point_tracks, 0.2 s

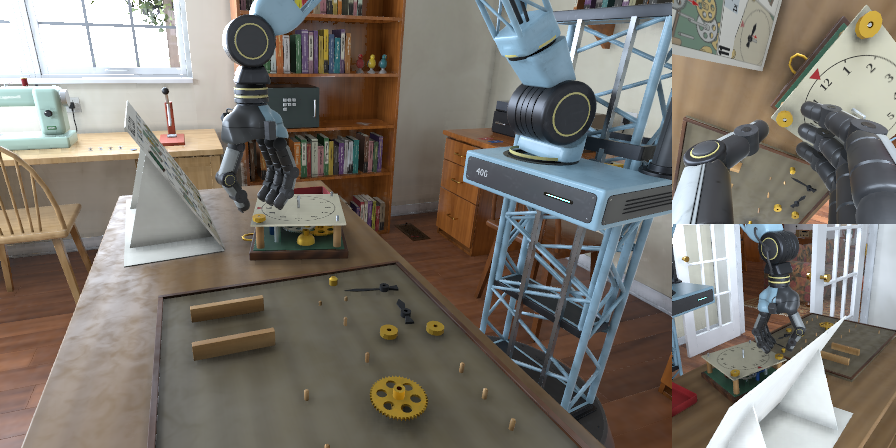R -152 -52 830, -1 93 37, 76 -24 61, 37, tips 0 -32 176, 30 29 178, 0 29 178, -30 29 178. Base. Camera 396, 2 -93 -38
0: (252.8, 133.8, 0.785)
1: (243.6, 199.0, 0.813)
2: (269.1, 193.2, 0.847)
3: (0.000, -0.032, 0.176)
4: (0.030, 0.029, 0.178)
5: (0.000, 0.029, 0.178)
6: (-0.030, 0.029, 0.178)
base: (0.000, 0.000, 0.000)

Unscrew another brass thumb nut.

0: (253.6, 135.2, 0.785)
1: (244.0, 200.2, 0.813)
2: (269.4, 194.4, 0.848)
3: (0.000, -0.031, 0.176)
6: (-0.030, 0.028, 0.178)
